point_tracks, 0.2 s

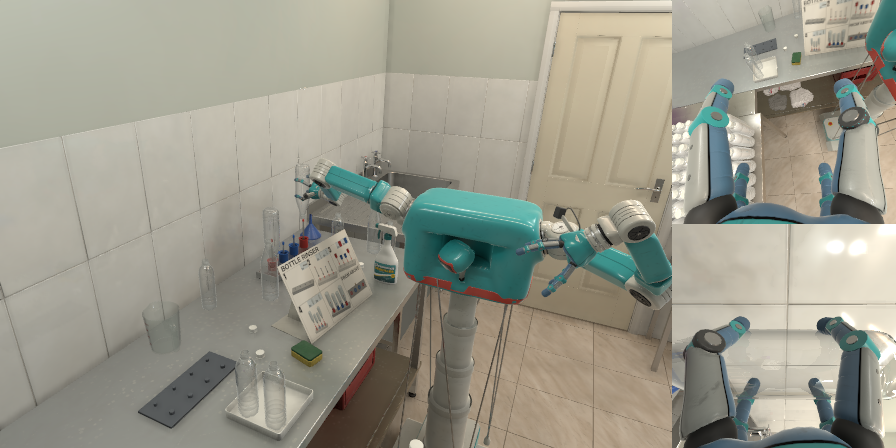R -157 -178 2207, -75 -27 61, 48 -85 21, 94, tips 0 -55 124, 54 0 124, 0 52 124, -51 0 123. L 468 102 1087, -70 50 50, 4 -68 73, 126, tips 0 73 123, 73 0 123, 0 -73 123, -73 0 123. Base. Camera 1041, 1 -92 -39
0: (320.3, 191.0, 2.134)
1: (295.7, 195.3, 2.195)
2: (307.7, 175.2, 2.219)
3: (0.000, -0.055, 0.124)
4: (0.054, 0.000, 0.124)
5: (0.000, 0.052, 0.124)
6: (-0.051, 0.000, 0.123)
10: (587.0, 241.9, 1.026)
11: (528.4, 244.4, 1.140)
12: (545.6, 291.4, 1.033)
13: (0.000, 0.073, 0.123)
14: (0.073, 0.000, 0.123)
15: (0.000, -0.073, 0.123)
16: (-0.073, 0.000, 0.123)
base: (0.000, 0.000, 0.000)

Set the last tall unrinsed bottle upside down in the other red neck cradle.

0: (320.4, 198.8, 2.149)
1: (296.8, 201.6, 2.211)
2: (307.1, 184.1, 2.232)
3: (0.000, -0.047, 0.124)
4: (0.042, -0.004, 0.124)
5: (0.000, 0.042, 0.124)
6: (-0.038, -0.004, 0.123)
10: (587.0, 241.8, 1.027)
11: (528.4, 244.3, 1.141)
12: (545.6, 291.3, 1.033)
